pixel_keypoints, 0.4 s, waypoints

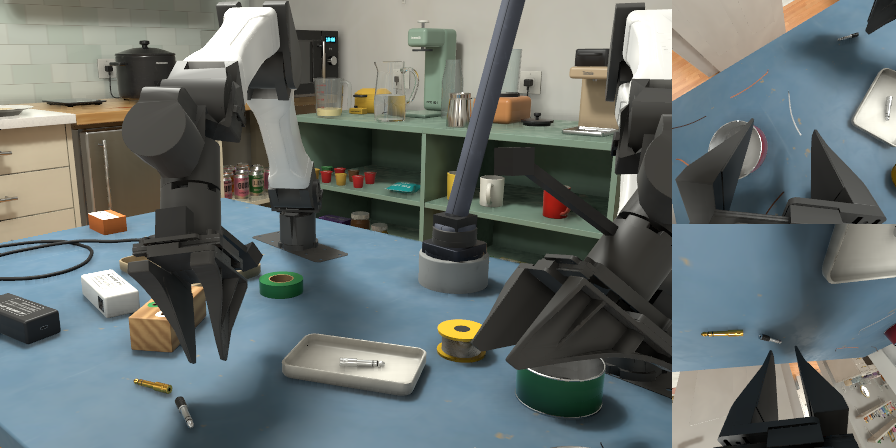R -123 120 634, 7 94 -33, 98 -12 -13, 28. L 130 94 521, -62 78 -9, -12 2 99, 75. Camera 1108, -1 -97 -25

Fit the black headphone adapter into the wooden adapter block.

R345517498321695472369690491 L752499500
